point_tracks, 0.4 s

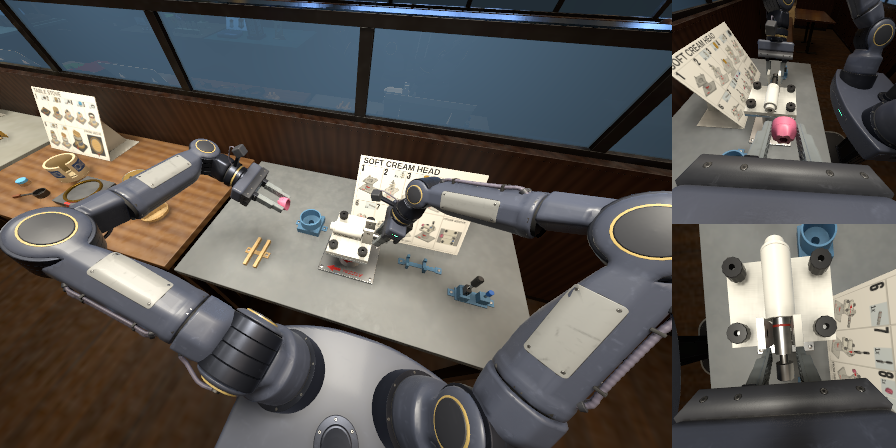R 131 40 688, -33 50 80, 28 -76 59, 33. L -151 -60 628, 83 50 25, -28 76 -58, 34. Base. Camera 742, 0 -61 -79
0: (399.4, 215.6, 0.592)
1: (376.1, 243.2, 0.672)
2: (379.1, 229.4, 0.704)
10: (241.1, 178.2, 0.599)
11: (276.9, 208.5, 0.612)
12: (285.0, 194.9, 0.644)
base: (0.000, 0.000, 0.000)

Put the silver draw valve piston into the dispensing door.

0: (412.0, 218.8, 0.586)
1: (386.7, 245.9, 0.667)
2: (389.2, 231.9, 0.698)
10: (241.1, 178.2, 0.599)
11: (277.9, 207.1, 0.616)
12: (284.4, 196.2, 0.641)
